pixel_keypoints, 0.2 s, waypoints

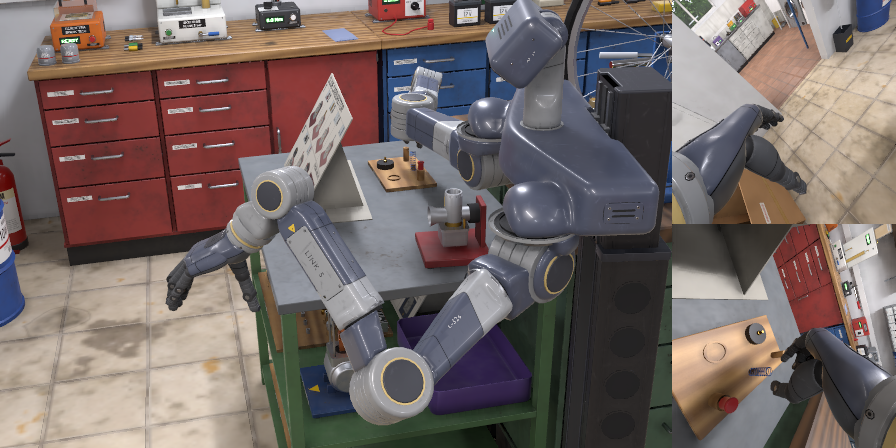R 209 -226 2378, 31 75 58, -62 -31 72, 21, tips 14 22 125, 15 72 126, 7 44 74, -10 40 66, -21 39 60. L -182 116 1330, -1 87 49, 98 11 -18, 96, tips 15 12 123, 21 -106 124, 4 -106 125, -13 -107 122, -28 -104 102. Base. Camera 900, -4 -91 -42

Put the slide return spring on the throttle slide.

R563334504578389505572386501t501511500i500490500m500500500r500501500l499501499 L376511500417619500345605500 B501499500
